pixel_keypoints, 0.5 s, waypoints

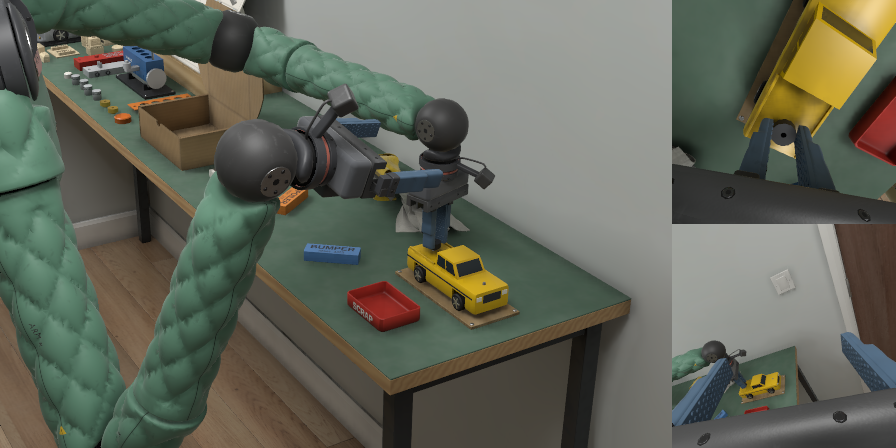R 75 -84 1322, 77 -8 63, 57 53 -63, 110. L 172 25 1940, -2 90 43, -69 30 -66, 24. Base. Camera 935, 0 -90 -43

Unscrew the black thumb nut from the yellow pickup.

R484399500530354500596434500 L602424500598525500601512500 B500500500
